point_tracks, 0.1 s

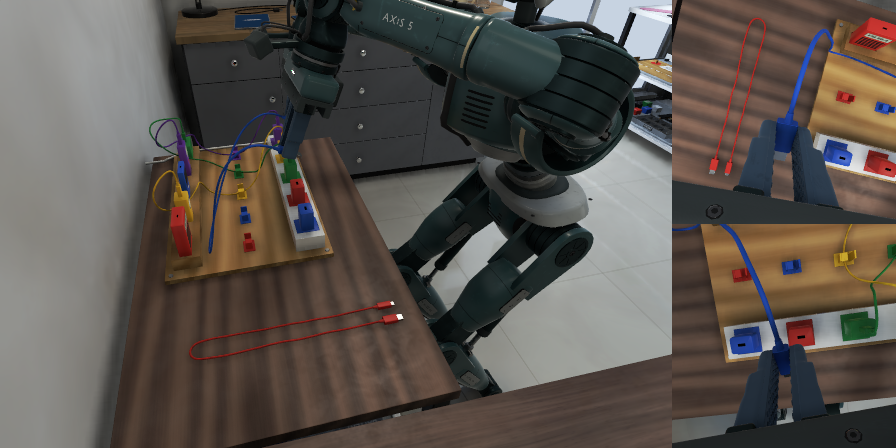R -87 -214 862, -25 81 53, -32 -59 74, 11. L -70 -114 645, -33 80 50, -29 -59 76, 15. Base. Camera 614, 0 -79 -62
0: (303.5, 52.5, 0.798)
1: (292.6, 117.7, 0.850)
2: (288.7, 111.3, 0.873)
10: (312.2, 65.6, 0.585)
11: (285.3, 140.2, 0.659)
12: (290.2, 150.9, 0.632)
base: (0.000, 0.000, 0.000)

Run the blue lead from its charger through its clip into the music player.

0: (293.1, 29.4, 0.806)
1: (276.2, 93.1, 0.857)
2: (274.2, 89.4, 0.872)
10: (313.0, 65.9, 0.585)
11: (286.4, 142.4, 0.653)
12: (289.2, 148.6, 0.638)
